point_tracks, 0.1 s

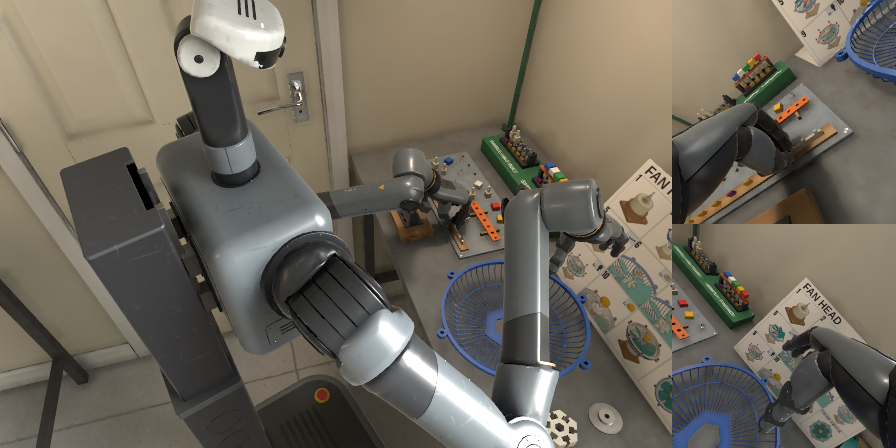R 438 55 885, 7 69 72, 86 -41 31, 96, tips 17 -13 122, 29 106 123, 6 107 125, -18 107 121. L 286 -5 1197, 12 68 73, -97 25 -8, 1, tips 17 -39 123, 24 -56 124, 6 -56 124, -13 -40 65. Base. Camera 897, -7 -69 -72
0: (596.6, 205.7, 0.799)
1: (552.7, 267.0, 0.867)
2: (597.7, 239.8, 0.903)
3: (0.017, -0.013, 0.122)
4: (0.029, 0.106, 0.123)
5: (0.006, 0.107, 0.125)
6: (-0.018, 0.107, 0.121)
10: (454.3, 184.9, 1.110)
11: (447.4, 221.9, 1.196)
12: (455.4, 219.7, 1.197)
13: (0.017, -0.039, 0.123)
14: (0.024, -0.056, 0.124)
15: (0.006, -0.056, 0.124)
16: (-0.013, -0.040, 0.065)
base: (0.000, 0.000, 0.000)

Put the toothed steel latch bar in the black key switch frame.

0: (596.7, 205.7, 0.799)
1: (552.8, 267.0, 0.867)
2: (597.9, 239.8, 0.903)
10: (454.5, 184.9, 1.110)
11: (447.8, 221.8, 1.196)
12: (455.6, 219.8, 1.198)
13: (0.018, -0.047, 0.121)
14: (0.024, -0.054, 0.123)
15: (0.006, -0.054, 0.123)
16: (-0.013, -0.040, 0.062)
